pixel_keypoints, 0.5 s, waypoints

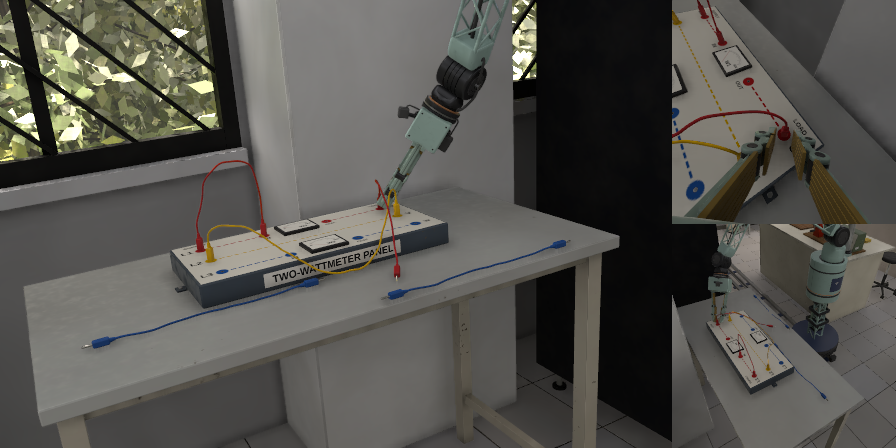R 129 -68 1646, -46 80 39, 24 -31 92, 30. Camera 521, -9 -95 -30

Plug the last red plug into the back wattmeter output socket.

R588330446563402448572398447
